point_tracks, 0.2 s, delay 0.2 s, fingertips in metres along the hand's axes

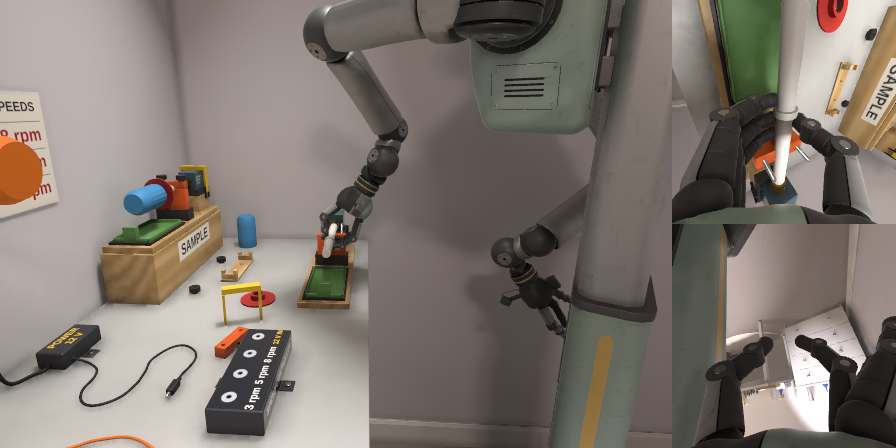R 566 257 1022, 60 80 2, 46 -37 81, 25, tips 0 -22 145, 23 102 129, 0 21 146, -23 101 131. L -11 37 1044, -53 80 27, -85 -53 -8, 14, tips 0 17 144, 23 -14 147, 0 -14 146, -23 -14 146. Base. Camera 1241, -1 -96 -27
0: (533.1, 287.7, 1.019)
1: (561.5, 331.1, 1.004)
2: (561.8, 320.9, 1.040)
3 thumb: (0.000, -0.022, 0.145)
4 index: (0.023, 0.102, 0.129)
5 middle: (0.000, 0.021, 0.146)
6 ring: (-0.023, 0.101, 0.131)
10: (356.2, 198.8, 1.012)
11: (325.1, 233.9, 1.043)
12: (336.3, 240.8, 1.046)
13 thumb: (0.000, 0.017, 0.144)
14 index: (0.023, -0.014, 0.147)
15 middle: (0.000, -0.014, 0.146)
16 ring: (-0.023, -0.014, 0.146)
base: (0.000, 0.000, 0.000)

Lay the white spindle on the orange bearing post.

0: (533.2, 287.8, 1.019)
1: (561.6, 331.2, 1.003)
2: (561.8, 320.9, 1.040)
4 index: (0.023, 0.102, 0.130)
6 ring: (-0.023, 0.103, 0.128)
10: (356.1, 198.7, 1.012)
11: (324.7, 233.5, 1.044)
12: (336.5, 240.8, 1.047)
13 thumb: (0.000, 0.018, 0.144)
14 index: (0.023, -0.015, 0.147)
15 middle: (0.000, -0.016, 0.146)
16 ring: (-0.023, -0.016, 0.146)
